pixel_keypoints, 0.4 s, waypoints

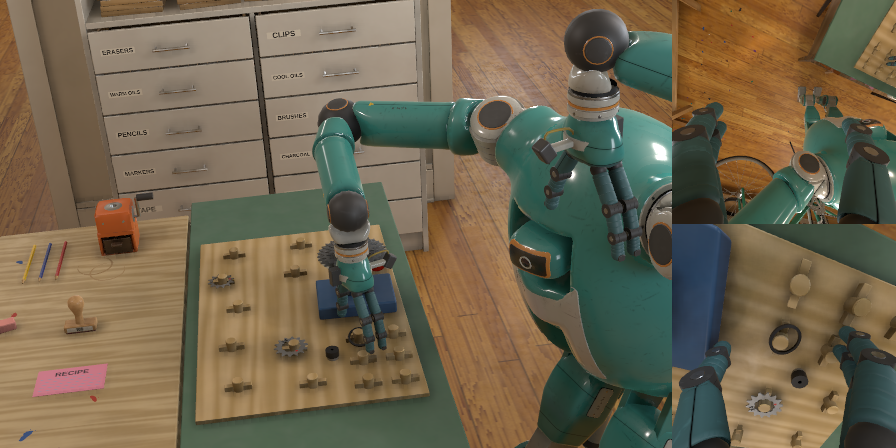R 41 187 1874, 9 89 45, 45 37 -82, 120, tips 0 -70 147, 12 68 148, -12 65 149. L 314 -3 1278, 7 88 47, -42 -40 81, 126, tips 0 75 145, 12 -74 147, -12 -74 147. Base. Camera 1092, -7 -88 -47

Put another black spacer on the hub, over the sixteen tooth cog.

R516566499503625501539679498t500505499i500497499m500501497 L753364499 B500500500
